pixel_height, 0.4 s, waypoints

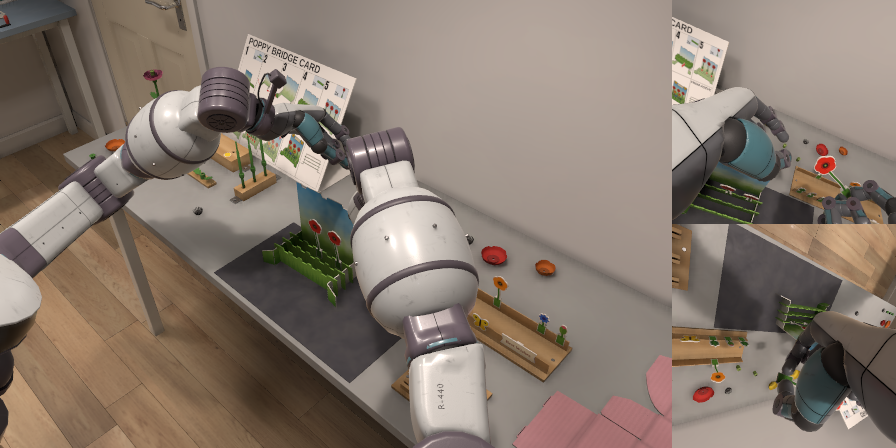R 93 676 845, 58 51 63, -73 67 14, 1, tips 24 42 133, 27 71 135, 9 55 79. L -12 626 931, 66 68 -31, -27 -17 -95, 0, tips 24 -59 149, 30 -96 155, 8 -54 93. Base. Camera 922, -3 64 77, 100 4 0

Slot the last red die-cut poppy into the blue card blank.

R403209245500500500499t501505498i501496499m500500501 L365163307495496500500t500500500i500500500m500500500 B500500500
